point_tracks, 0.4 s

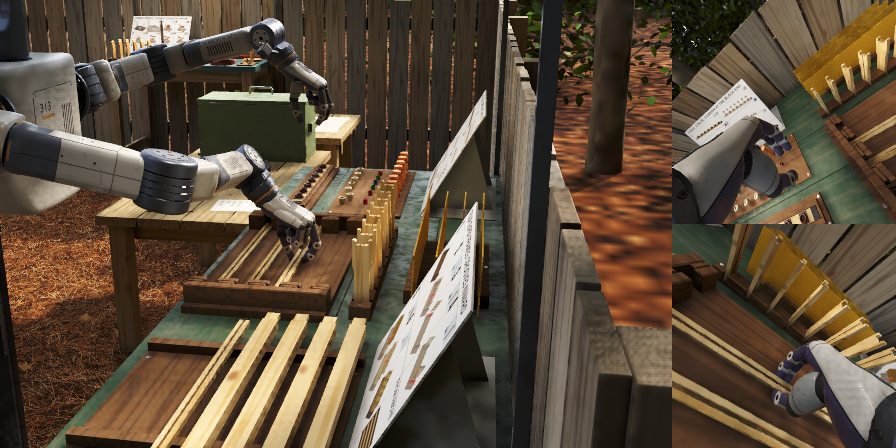R -78 66 1726, 4 95 31, 98 2 -18, 14, tips 14 32 124, 23 61 125, 7 60 125, -10 43 56, -21 39 53. L -62 -253 1975, 0 95 31, -99 -5 16, 29, tips 15 -25 124, 24 -69 125, 6 -69 125, -10 -40 66, -21 -39 60. Base. Camera 603, 0 -95 -30
0: (295.1, 199.7, 1.689)
1: (290.3, 254.2, 1.729)
2: (305.9, 254.6, 1.723)
3: (0.014, 0.032, 0.124)
4: (0.023, 0.061, 0.125)
5: (0.007, 0.060, 0.125)
6: (-0.010, 0.043, 0.056)
7: (-0.021, 0.039, 0.053)
10: (308.4, 67.7, 1.939)
11: (299.2, 117.7, 1.979)
12: (319.1, 118.3, 1.971)
13: (0.015, -0.025, 0.124)
14: (0.024, -0.069, 0.125)
15: (0.006, -0.069, 0.125)
16: (-0.010, -0.040, 0.066)
17: (-0.021, -0.039, 0.060)
base: (0.000, 0.000, 0.000)

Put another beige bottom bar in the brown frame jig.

0: (295.0, 200.1, 1.690)
1: (290.7, 254.7, 1.729)
2: (305.5, 255.1, 1.724)
3: (0.015, 0.031, 0.124)
5: (0.007, 0.061, 0.125)
6: (-0.010, 0.043, 0.055)
10: (308.5, 67.8, 1.939)
11: (299.2, 117.8, 1.980)
12: (319.1, 118.4, 1.972)
14: (0.023, -0.069, 0.125)
